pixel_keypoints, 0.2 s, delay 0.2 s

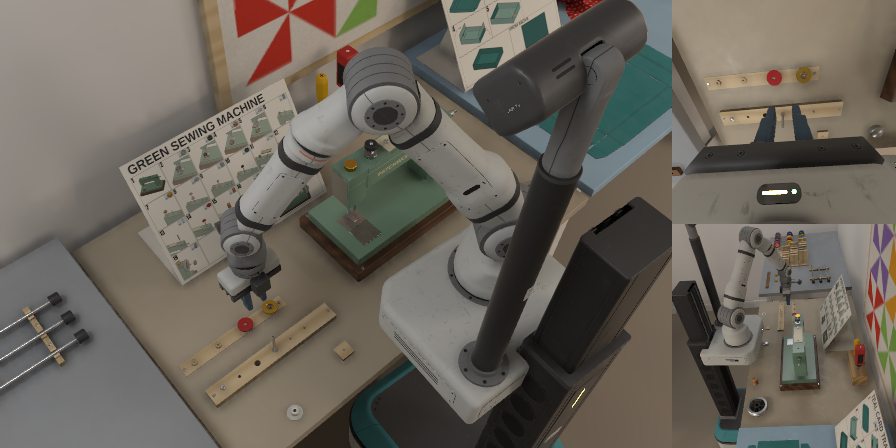R -160 148 1357, 1 60 80, 76 -52 39, 23. Base. Camera 2079, 0 -61 -79

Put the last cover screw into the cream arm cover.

R375635490375691491392672491 B500500500
